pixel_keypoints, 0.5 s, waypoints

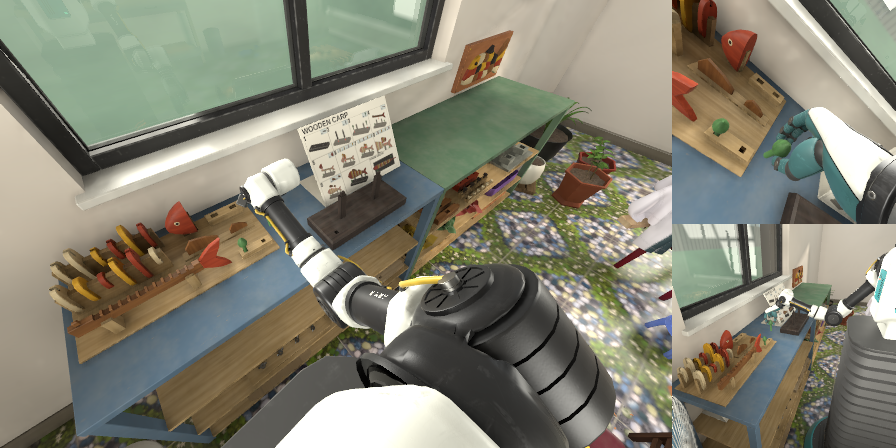R -213 -35 822, -1 65 76, -68 -56 47, 20, tips 15 29 124, 24 65 125, 6 63 125, -9 40 60, -20 38 55. Base. Head -43 49. Camera 740, 0 -65 -76

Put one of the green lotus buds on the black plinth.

R422438492433486498428479489t500510498i499496499m500496498r500500500l500500500 B509489485
